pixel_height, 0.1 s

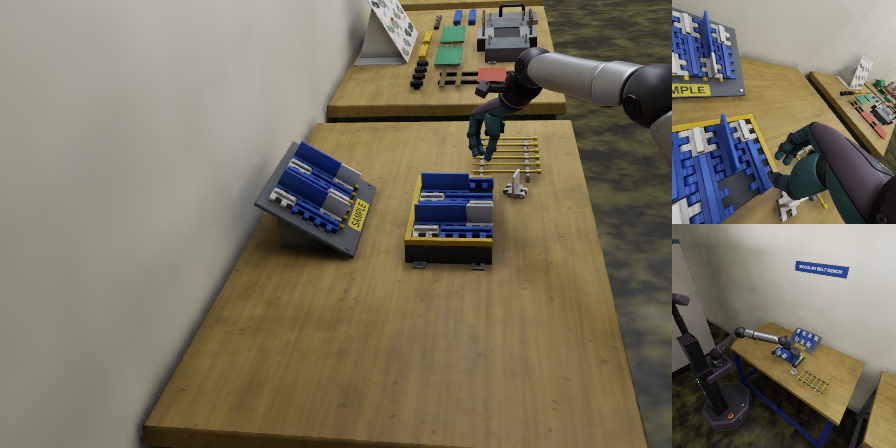R 267 647 1571, -9 100 -4, -46 -1 89, 16, tips 15 31 125, 24 62 126, 6 62 125, -10 40 66, -21 39 60. Base. Camera 766, -3 45 89, 100 8 0

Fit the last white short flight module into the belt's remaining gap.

R493149118501477497499t500500500i500500500m500500500r500500500l500500500 B500500500
